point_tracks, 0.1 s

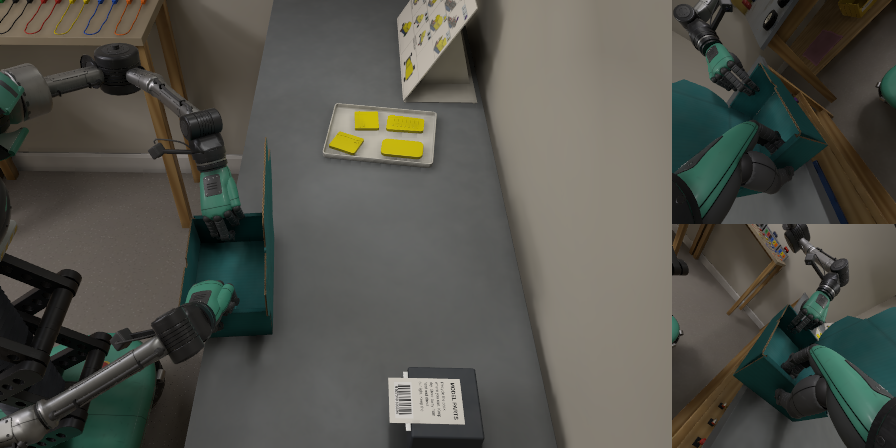R -209 171 1095, 20 51 84, -8 -84 53, 12, tips 14 40 123, 23 67 125, 6 66 125, -10 43 57, -22 42 52. L -222 10 1264, 22 59 78, -6 -79 62, 6, tips 14 -38 124, 23 -59 124, 6 -58 123, -10 -44 54, -22 -42 50. Base. Camera 973, -1 -68 -73
0: (190.8, 291.2, 0.994)
1: (217.0, 328.0, 1.086)
2: (217.4, 311.2, 1.103)
3: (0.014, 0.040, 0.123)
4: (0.023, 0.067, 0.125)
5: (0.006, 0.066, 0.125)
6: (-0.010, 0.043, 0.057)
7: (-0.022, 0.042, 0.052)
10: (204.2, 190.8, 1.171)
11: (226.8, 223.0, 1.272)
12: (226.3, 232.9, 1.256)
13: (0.014, -0.038, 0.124)
14: (0.023, -0.059, 0.124)
15: (0.006, -0.058, 0.123)
16: (-0.010, -0.044, 0.054)
17: (-0.022, -0.042, 0.050)
base: (0.000, 0.000, 0.000)

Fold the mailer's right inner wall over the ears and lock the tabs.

0: (192.3, 296.8, 0.994)
1: (218.3, 325.7, 1.094)
2: (218.2, 315.0, 1.103)
3: (0.019, 0.063, 0.112)
4: (0.021, 0.052, 0.120)
5: (0.005, 0.053, 0.120)
7: (-0.021, 0.042, 0.052)
10: (205.4, 194.7, 1.178)
11: (226.9, 227.5, 1.278)
12: (226.5, 235.3, 1.266)
13: (0.017, -0.057, 0.117)
14: (0.023, -0.057, 0.123)
15: (0.006, -0.056, 0.122)
16: (-0.010, -0.044, 0.055)
17: (-0.021, -0.042, 0.051)
